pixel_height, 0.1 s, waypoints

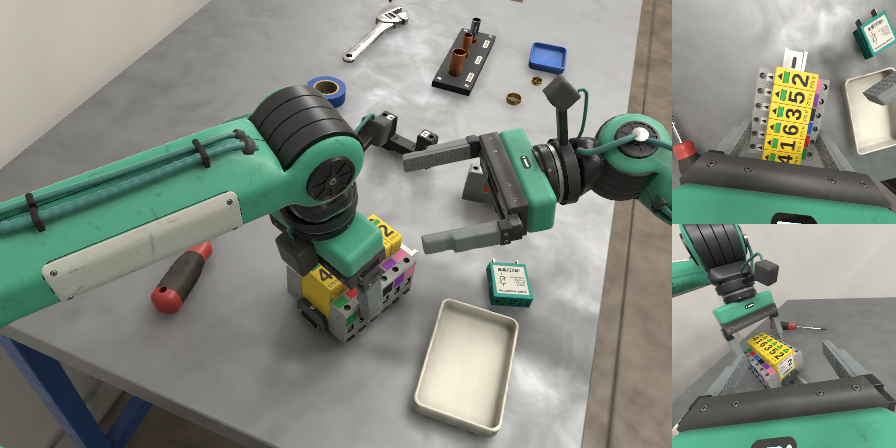R 110 431 433, -97 25 -8, -8 0 100, 110. L 19 491 373, 15 98 14, 69 -1 -72, 90. Camera 544, 3 74 68, 100 -4 0

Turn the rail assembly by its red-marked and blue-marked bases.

R423199113 L343255055501534500490
